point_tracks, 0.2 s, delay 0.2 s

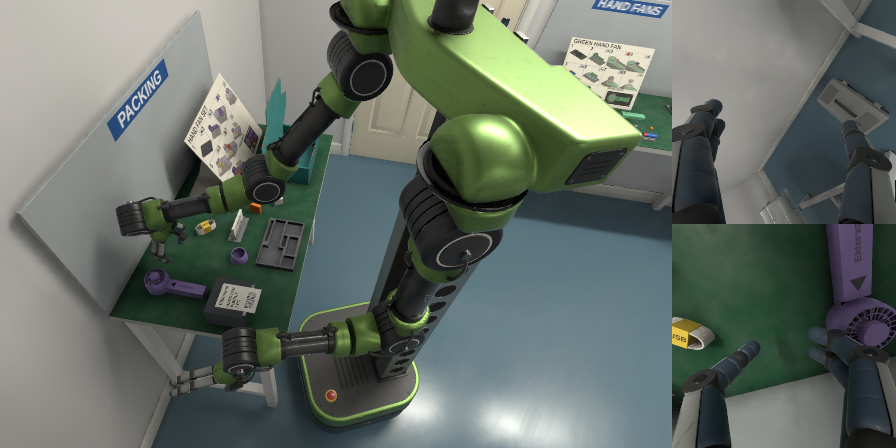R -509 78 1192, -8 62 78, -37 71 -60, 53, tips 0 -36 146, 12 35 147, -12 35 147. L -320 395 922, -75 51 42, 62 32 72, 126, tips 0 75 145, 12 -74 147, -12 -74 147. Base. Camera 1083, 8 -63 -78
0: (161.8, 224.2, 1.098)
1: (179.5, 239.4, 1.214)
2: (164.8, 257.0, 1.170)
3: (0.000, -0.036, 0.146)
4: (0.012, 0.035, 0.147)
5: (-0.012, 0.035, 0.147)
10: (234.6, 368.8, 0.872)
11: (227.7, 386.5, 0.975)
12: (175.1, 386.1, 0.870)
13: (0.000, 0.075, 0.145)
14: (0.012, -0.074, 0.147)
15: (-0.012, -0.074, 0.147)
base: (0.000, 0.000, 0.000)

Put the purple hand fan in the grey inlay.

0: (161.8, 225.2, 1.077)
1: (177.6, 240.6, 1.192)
2: (163.8, 258.9, 1.146)
10: (234.6, 368.9, 0.872)
11: (227.8, 386.6, 0.975)
12: (175.2, 386.2, 0.870)
